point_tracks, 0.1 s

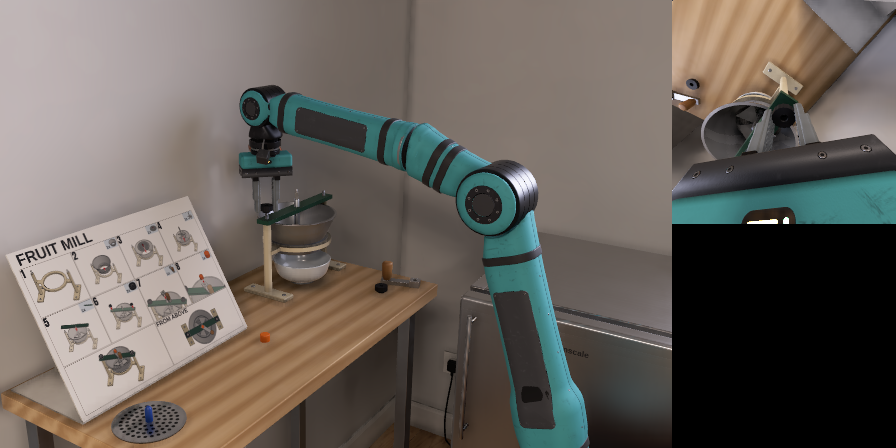R -155 -39 1634, -1 95 31, -96 7 -26, 28. Camera 689, 1 -95 -31
0: (264.3, 152.6, 1.596)
1: (275.9, 204.6, 1.640)
2: (254.6, 206.0, 1.628)

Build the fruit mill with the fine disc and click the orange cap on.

0: (264.6, 156.0, 1.598)
1: (270.0, 208.3, 1.638)
2: (261.1, 208.9, 1.633)
